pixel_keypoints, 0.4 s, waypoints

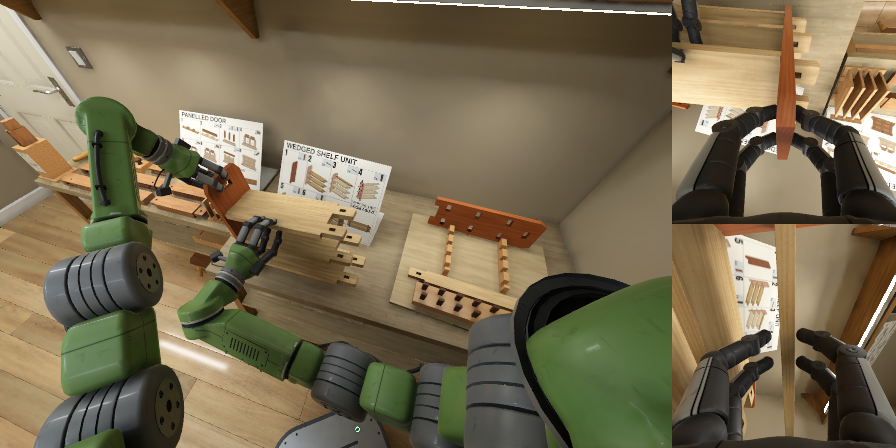R -174 10 665, 38 -70 61, -14 -69 -71, 27, tips 18 -21 146, 18 22 147, -18 22 146, -18 -21 147. L -322 -112 686, 37 28 89, -91 -11 41, 9, tips 19 13 146, 18 -12 145, -18 -12 146, -18 13 146. Base. Head -18 48. Camera 1547, 0 -67 -74

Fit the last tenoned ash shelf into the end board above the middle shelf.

R418585433449535446442514435t500500500i500500500m500500500r500500500 L342408512379441507385441512t501473485i500537476m500538475r500463477 B500500500
